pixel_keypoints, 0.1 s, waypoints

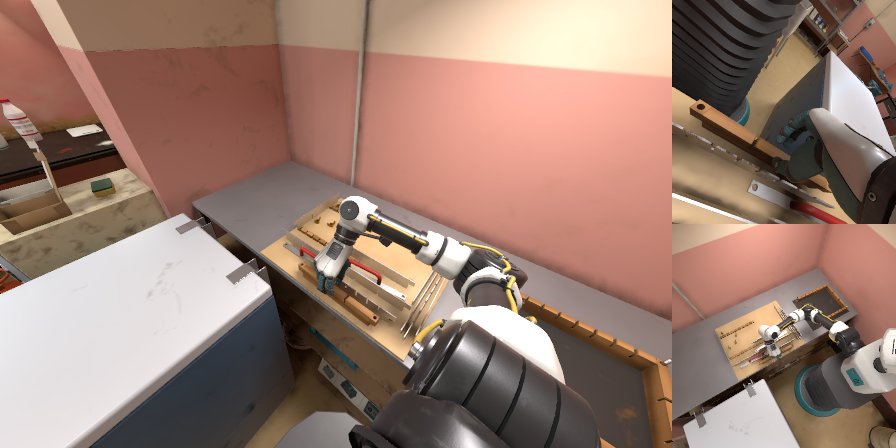R -4 173 670, -2 77 64, -65 48 -60, 21, tips 15 29 124, 23 65 126, 6 65 125, -10 40 66, -21 39 60. Base. Head -45 38. Camera 630, 2 -77 -64

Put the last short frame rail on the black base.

R498555521501592515494602523t500500500i500499499m500499500r500500500l500500500 B500500500 E502501
